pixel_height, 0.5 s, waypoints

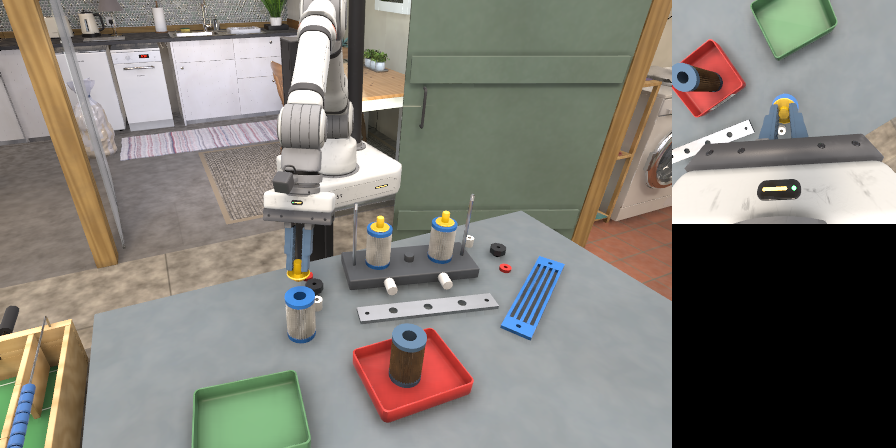R -63 422 581, -5 94 -34, -99 0 14, 15. Camera 583, 0 51 86, 100 0 0

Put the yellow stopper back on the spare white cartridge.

R298279126500500500485
